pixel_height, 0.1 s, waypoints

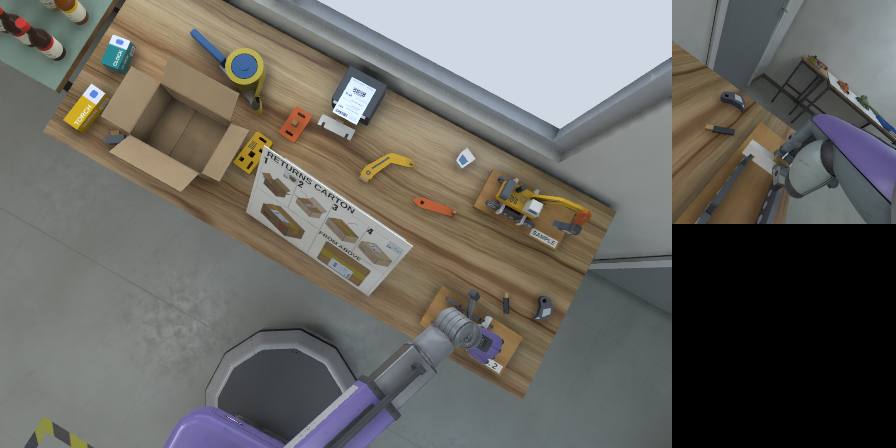R 378 1299 -150, 6 100 2, 86 -4 -51, 5, tips 16 40 121, 23 60 122, 6 60 122, -8 29 67, -17 31 59. Base. Camera 1416, 1 99 10, 100 -1 0

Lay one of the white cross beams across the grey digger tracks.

R478333109498499497495t500504499i499499499m500498499r500499499l501500501 B500500500
